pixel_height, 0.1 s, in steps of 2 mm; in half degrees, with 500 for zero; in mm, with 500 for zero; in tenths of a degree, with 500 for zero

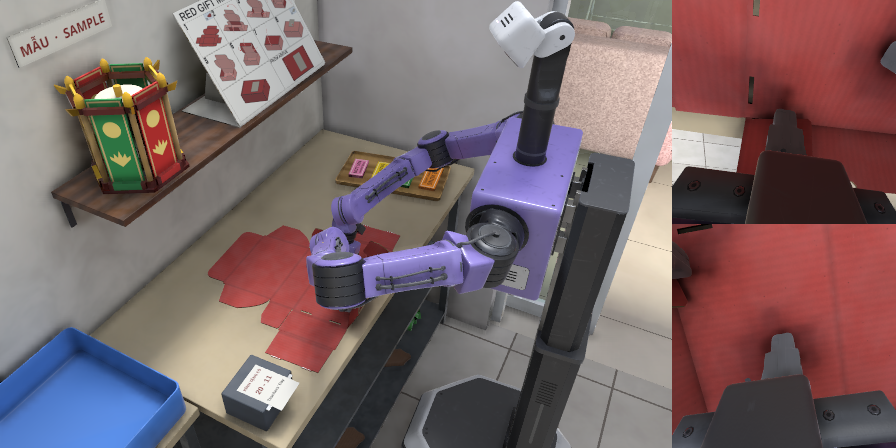R -43 1128 1149, -20 94 -27, -90 -7 43, 0. L -13 1111 1034, 16 99 0, 43 -7 90, 0. Base. Camera 1947, -2 63 78, 100 3 0

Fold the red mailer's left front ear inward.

R334280406500500499500 L351303418499500498500 B500500500
